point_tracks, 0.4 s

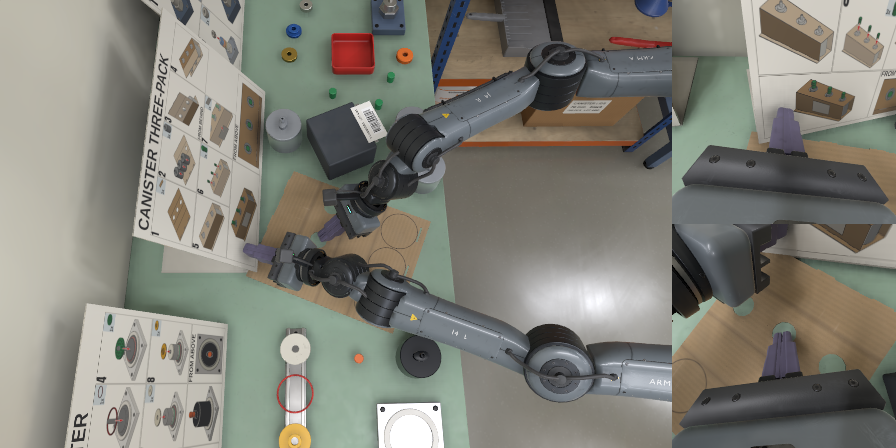R -19 21 979, -57 48 67, -39 -87 29, 0. L -164 53 935, -87 -18 46, 35 -88 31, 0. Base. Camera 954, 3 -32 -95
0: (361.6, 203.8, 0.899)
1: (327.8, 237.6, 0.976)
2: (324.0, 229.0, 0.982)
10: (302.5, 263.3, 0.880)
11: (253.3, 245.4, 0.939)
12: (249.2, 254.6, 0.932)
base: (0.000, 0.000, 0.000)

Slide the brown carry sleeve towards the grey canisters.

0: (364.5, 205.2, 0.911)
1: (332.6, 239.4, 0.990)
2: (327.9, 228.8, 0.997)
10: (304.3, 263.5, 0.882)
11: (255.3, 245.6, 0.941)
12: (251.2, 254.7, 0.935)
